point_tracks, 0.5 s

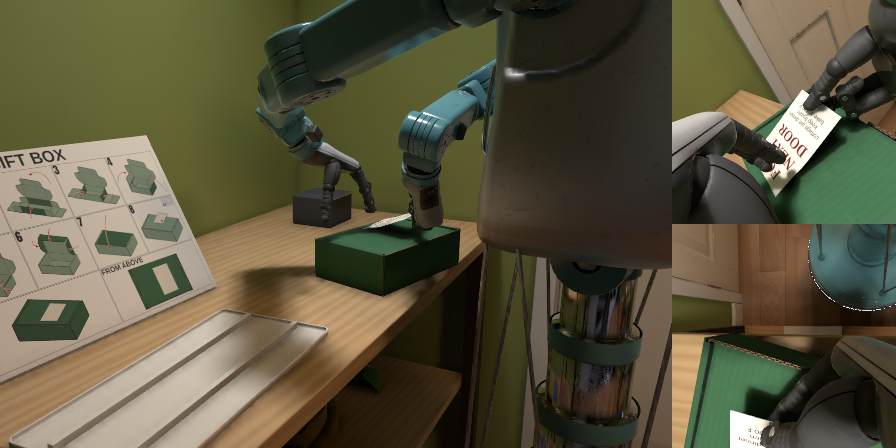R 147 -21 1165, -20 11 97, 30 95 -5, 0, tips 15 43 124, 17 54 126, 6 44 66. L 25 -24 1155, 18 98 8, -75 18 -64, 96, tips 15 12 123, 21 -102 125, 4 -106 125. Base. Camera 1181, 0 -97 -24
0: (435.7, 202.3, 1.048)
1: (411.4, 206.6, 1.166)
2: (414.6, 216.7, 1.165)
3: (0.015, 0.043, 0.124)
4: (0.017, 0.054, 0.126)
5: (0.006, 0.044, 0.066)
10: (336.8, 146.7, 1.146)
11: (324.6, 215.6, 1.118)
12: (370.2, 205.1, 1.192)
13: (0.015, 0.012, 0.123)
14: (0.021, -0.102, 0.125)
15: (0.004, -0.106, 0.125)
base: (0.000, 0.000, 0.000)

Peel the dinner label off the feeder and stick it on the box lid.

0: (436.1, 203.9, 1.049)
1: (411.7, 208.3, 1.166)
2: (415.0, 218.4, 1.165)
3: (0.017, 0.048, 0.123)
4: (0.017, 0.049, 0.124)
10: (350.5, 163.1, 1.175)
11: (338.8, 230.7, 1.147)
12: (382.3, 219.5, 1.222)
13: (0.014, 0.012, 0.123)
14: (0.021, -0.106, 0.124)
15: (0.003, -0.106, 0.125)
